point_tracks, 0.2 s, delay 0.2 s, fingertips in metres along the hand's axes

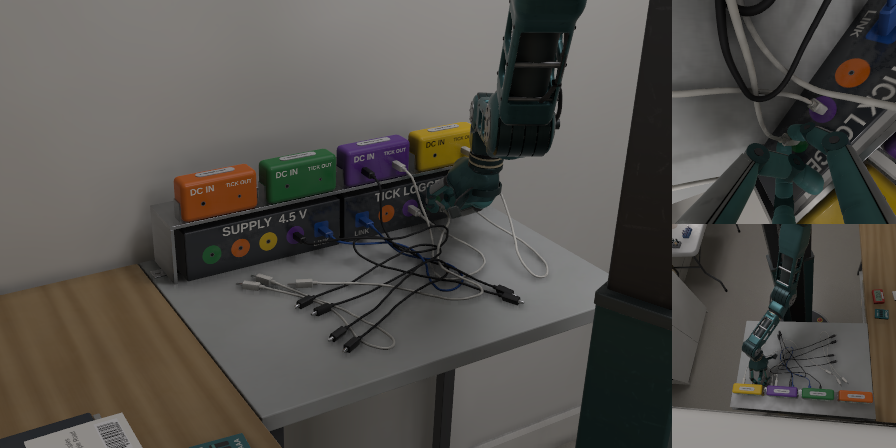R 199 -29 1716, -40 41 82, -41 -88 24, 20, tips 0 30 106, 12 7 152, -10 6 151. Base. Camera 1563, 0 -90 -43
0: (475.5, 178.3, 1.618)
1: (446.6, 217.1, 1.711)
2: (437.1, 198.2, 1.721)
3 thumb: (0.000, 0.030, 0.106)
4 index: (0.012, 0.007, 0.152)
5 middle: (-0.010, 0.006, 0.151)
base: (0.000, 0.000, 0.000)

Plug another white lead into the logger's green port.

0: (474.8, 177.4, 1.619)
1: (446.5, 217.1, 1.712)
2: (435.8, 195.8, 1.723)
4 index: (0.019, 0.011, 0.151)
5 middle: (-0.020, 0.012, 0.150)
